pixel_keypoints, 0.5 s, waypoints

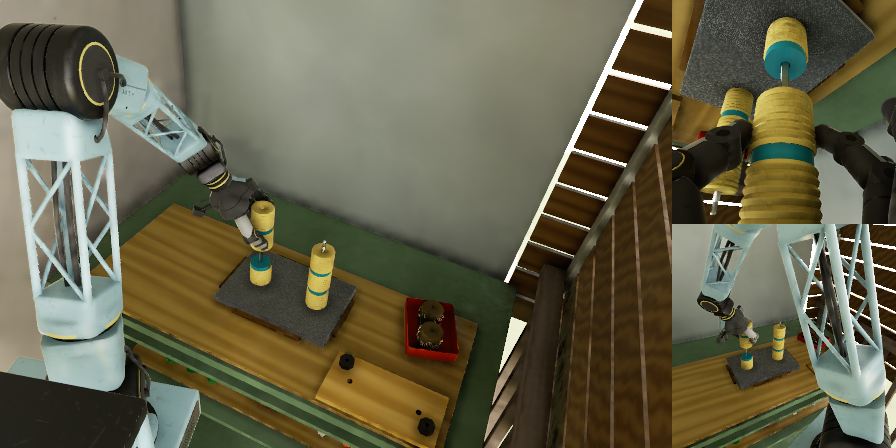R -190 20 1293, 41 65 64, -15 -65 75, 51, tips 0 -39 175, 30 94 177, 0 36 178, -30 100 175. Camera 1062, 12 -76 -64

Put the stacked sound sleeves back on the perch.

R399489528424546531424524522t500515496i500500500m500475493r500500500
